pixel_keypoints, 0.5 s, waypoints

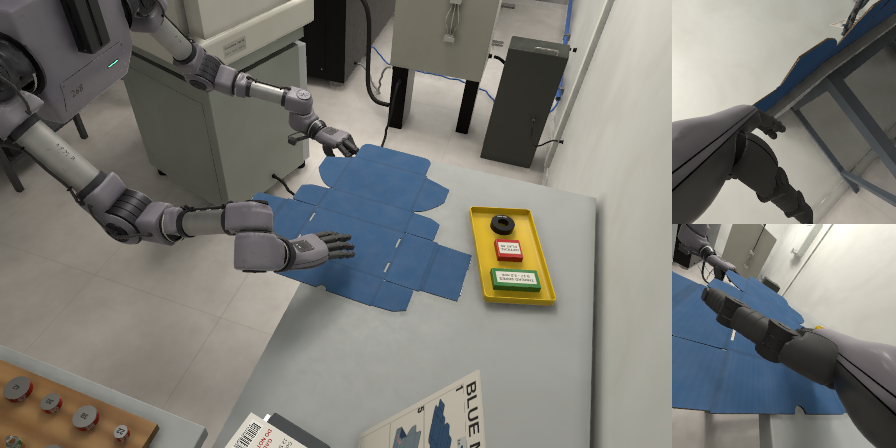R -55 99 1135, 14 60 79, 73 -60 32, 96, tips 120 30 46, 30 139 102, 5 154 102, -20 140 102, -44 122 86. L 34 -173 1569, 48 84 25, -58 9 81, 96, tips 15 12 123, 26 -106 124, 5 -106 126, -11 -40 66, -27 -38 60. Base. Camera 1695, 1 -70 -71

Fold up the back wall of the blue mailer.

R464520499455591499494543500t500500500i500500500m500499500r500500500l500499500 L491363499500418497521410501t501500500i500500500m500501500r500501500l500500500 B500500500
